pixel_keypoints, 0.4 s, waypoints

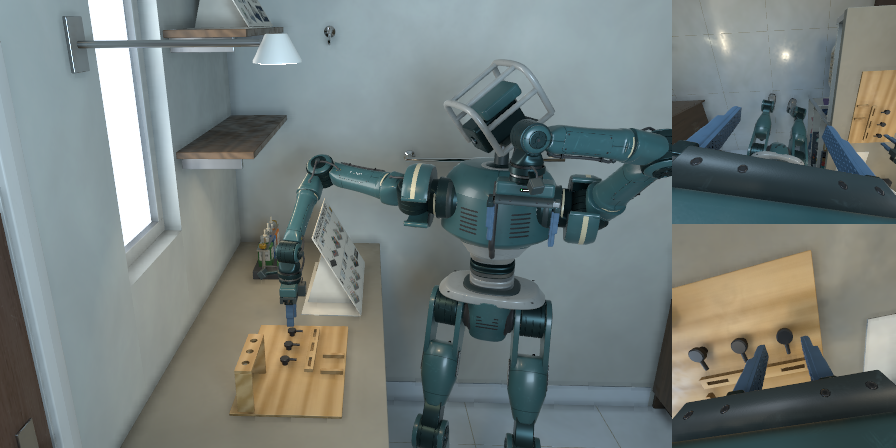R -130 275 1657, 1 94 34, 6 -34 94, 45. L 381 26 1168, 1 94 34, -95 -10 31, 110. Base. Camera 1683, -1 -94 -34

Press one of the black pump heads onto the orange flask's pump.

R453602509 L687434500 B500500500
